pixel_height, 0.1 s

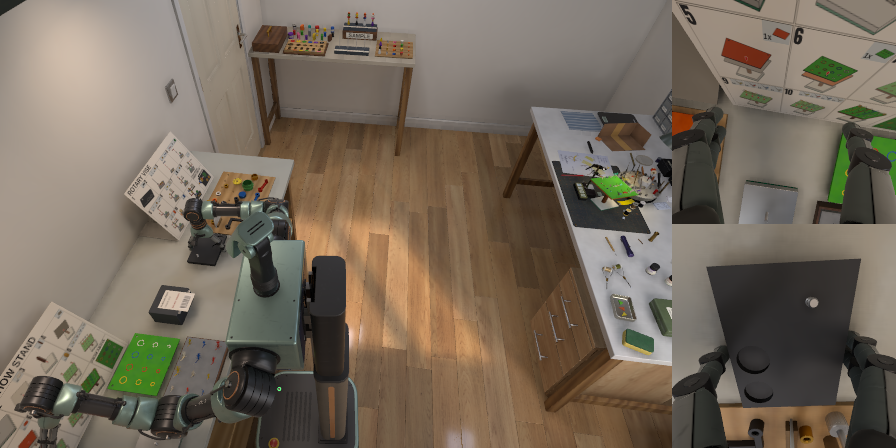R -547 1367 1069, 0 100 0, -99 0 13, 124, tips 0 -69 146, 12 72 146, -12 72 146. L -782 1235 339, -29 96 0, 1 0 100, 126, tips 0 75 145, 12 -74 147, -12 -74 147. Base. Camera 1384, 0 75 66, 100 0 0

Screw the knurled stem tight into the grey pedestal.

R207246021500500500502t500494500i500502501m500502501 L060421149 B500500500
